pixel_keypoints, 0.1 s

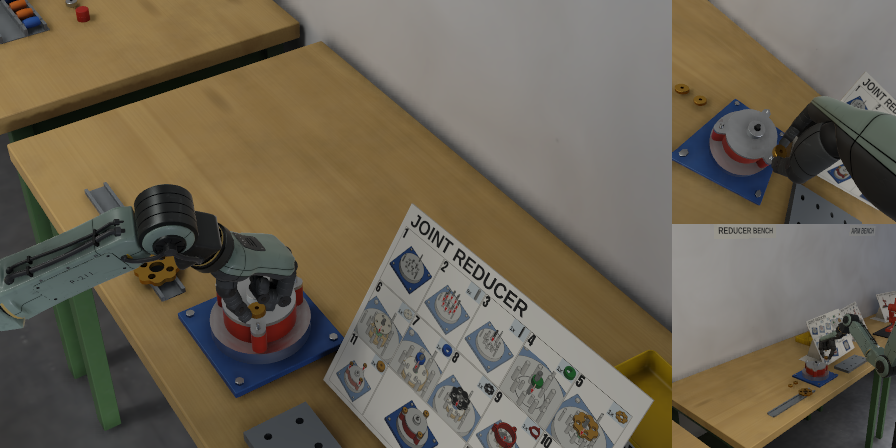R -111 116 1445, 0 76 65, 85 -35 40, 9, tips 20 37 148, 21 75 150, 8 54 76, -13 52 67. Base. Camera 1975, 0 -76 -66

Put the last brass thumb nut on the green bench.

R416525501414623502427616500t501510497i501489497m500499501r500500500 B500500500
